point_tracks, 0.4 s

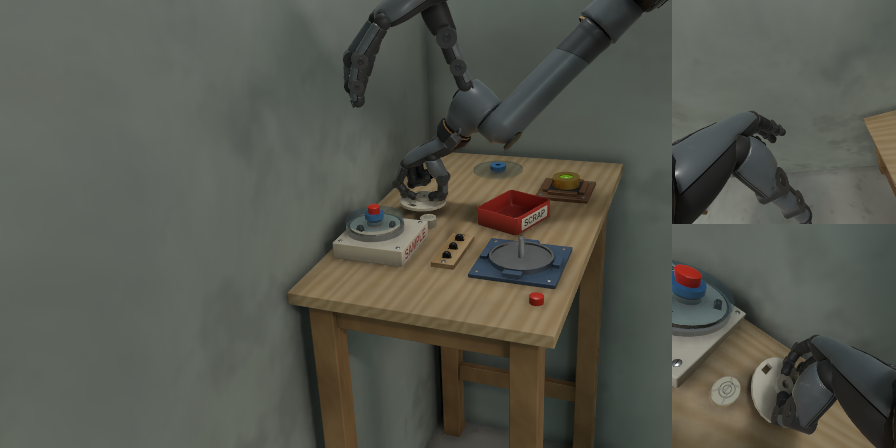R 170 -48 1524, 9 91 41, -84 -15 52, 11, tips 17 27 108, 26 65 108, 6 44 66, -13 41 58. L 83 -154 866, 9 91 40, 100 -8 -3, 96, tips 17 13 122, 29 -106 123, 6 -107 125, -18 -107 121. Base. Camera 612, -9 -91 -41
0: (419.3, 139.8, 1.475)
1: (429.5, 199.5, 1.516)
2: (414.9, 197.3, 1.532)
3: (0.017, 0.027, 0.108)
4: (0.026, 0.065, 0.108)
5: (0.006, 0.044, 0.066)
6: (-0.013, 0.041, 0.058)
10: (403.7, -29.2, 0.817)
11: (462.0, 78.8, 0.864)
12: (357.4, 88.2, 0.867)
13: (0.017, 0.013, 0.122)
14: (0.029, -0.106, 0.123)
15: (0.006, -0.107, 0.125)
16: (-0.018, -0.107, 0.121)
base: (0.000, 0.000, 0.000)

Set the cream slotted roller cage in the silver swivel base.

0: (434.2, 120.4, 1.411)
1: (441.7, 182.9, 1.455)
2: (432.1, 181.5, 1.466)
3: (0.018, 0.033, 0.106)
4: (0.026, 0.058, 0.105)
5: (0.006, 0.044, 0.064)
6: (-0.013, 0.042, 0.056)
10: (404.3, -29.7, 0.817)
11: (462.5, 78.4, 0.863)
12: (357.8, 87.7, 0.867)
